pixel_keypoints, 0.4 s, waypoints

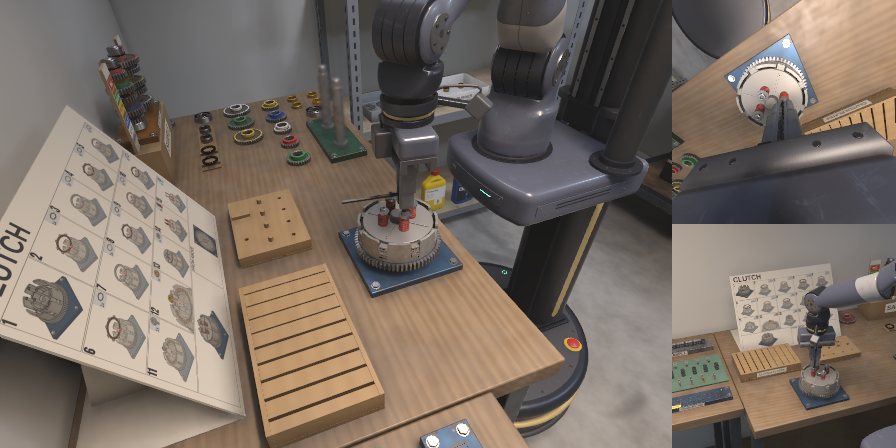R 100 -38 571, 8 78 62, 11 61 -78, 4. Base. Camera 1344, -8 -78 -63

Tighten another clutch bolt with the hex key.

R570345503568455499568467506 B500500500
